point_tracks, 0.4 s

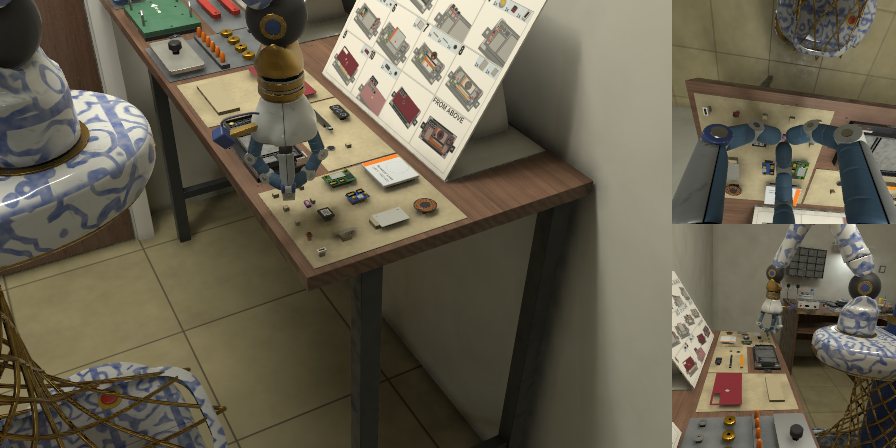R -66 -48 1055, 2 80 60, -8 -60 80, 8, tips 0 -12 132, 10 6 132, -10 6 132. Base. Camera 1436, -2 -80 -60
0: (282.3, 112.1, 0.983)
1: (287.9, 194.3, 1.044)
2: (287.2, 183.1, 1.066)
3: (0.000, -0.012, 0.132)
4: (0.010, 0.006, 0.132)
5: (-0.010, 0.006, 0.132)
base: (0.000, 0.000, 0.000)

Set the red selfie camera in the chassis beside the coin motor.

0: (301.1, 141.2, 0.945)
1: (306.5, 225.3, 1.004)
2: (304.3, 213.0, 1.027)
4: (0.011, 0.006, 0.133)
5: (-0.012, 0.006, 0.132)
